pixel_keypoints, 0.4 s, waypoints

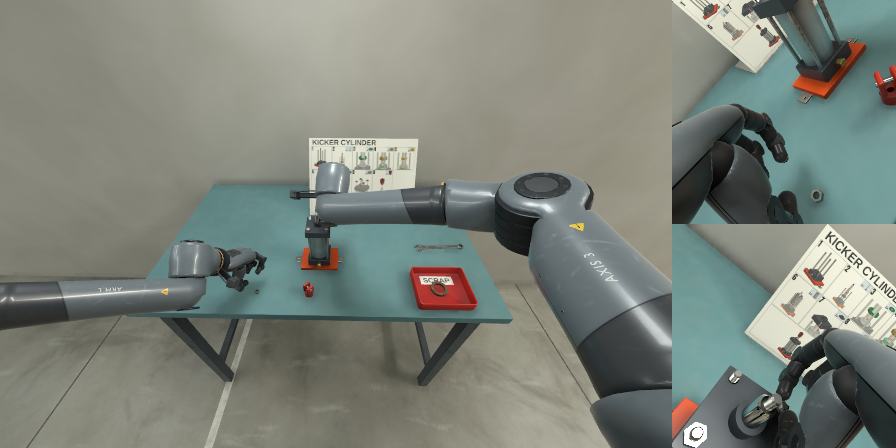R -25 -21 734, -1 74 67, 1 -67 74, 2, tips 12 31 107, 24 54 110, 6 45 63, -14 43 56. L -241 155 686, 0 75 67, -36 62 -69, 16, tips 17 -24 108, 26 -69 109, 6 -44 75, -13 -40 67. Base. Head 0 42. Camera 640, 0 -74 -67

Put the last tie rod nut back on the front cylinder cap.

R491439500491491505491486496t509516492i499483487m500500500r500500500 L404537500t500500500i500500500m500500500r500500500 B500500500 E500500
